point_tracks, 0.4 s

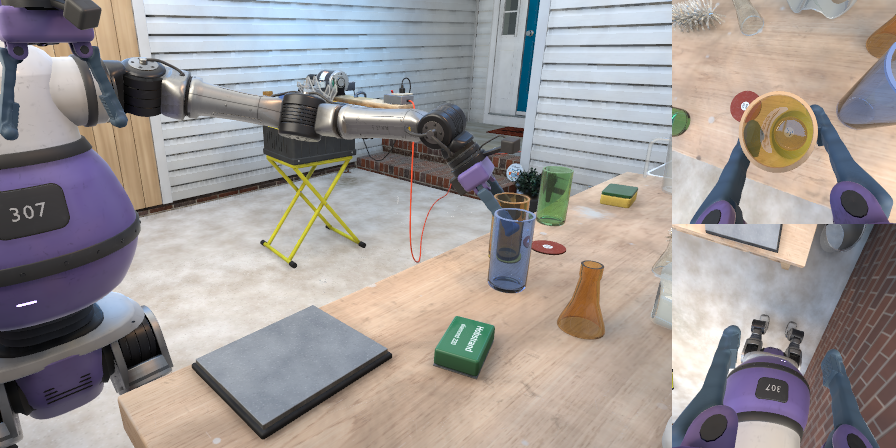R -315 -119 551, 2 93 36, -76 24 -60, 100. L 316 -9 853, 60 80 2, -41 33 -85, 59. Camera 1258, -2 -93 -36
0: (40.7, 8.8, 0.508)
1: (118.7, 115.9, 0.587)
2: (4.6, 127.7, 0.515)
10: (470.4, 165.0, 0.851)
11: (507.8, 225.5, 0.819)
12: (511.9, 211.4, 0.887)

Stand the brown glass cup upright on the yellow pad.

0: (40.9, 8.9, 0.508)
1: (118.9, 116.0, 0.587)
2: (4.7, 127.8, 0.515)
10: (470.6, 165.4, 0.851)
11: (506.9, 229.1, 0.806)
12: (512.7, 209.3, 0.900)
